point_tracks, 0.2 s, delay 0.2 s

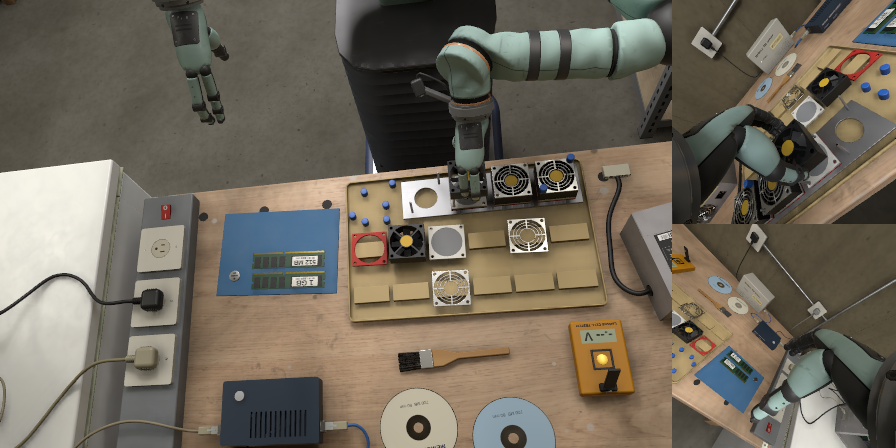R -155 -186 838, 20 38 90, -3 92 -38, 81, tips 13 -10 103, 18 89 104, 3 90 105. L 214 -79 1025, 20 40 90, -1 -91 41, 54, tips 13 -6 105, 18 -73 105, 4 -73 105. Camera 1900, -20 -38 -90
0: (180.9, 24.4, 0.729)
1: (222.5, 53.2, 0.857)
2: (214.7, 116.5, 0.819)
3: (0.013, -0.010, 0.103)
4: (0.018, 0.089, 0.104)
5: (0.003, 0.090, 0.105)
10: (465.1, 136.2, 0.918)
11: (463.6, 154.9, 1.041)
12: (468.1, 194.9, 1.010)
13: (0.013, -0.006, 0.105)
14: (0.018, -0.073, 0.105)
15: (0.004, -0.073, 0.105)

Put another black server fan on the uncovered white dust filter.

0: (181.0, 24.5, 0.729)
1: (222.6, 53.3, 0.857)
2: (214.8, 116.6, 0.819)
10: (465.8, 145.1, 0.940)
11: (464.1, 165.9, 1.060)
12: (467.7, 197.6, 1.036)
13: (0.015, -0.031, 0.101)
14: (0.017, -0.057, 0.104)
15: (0.004, -0.065, 0.104)
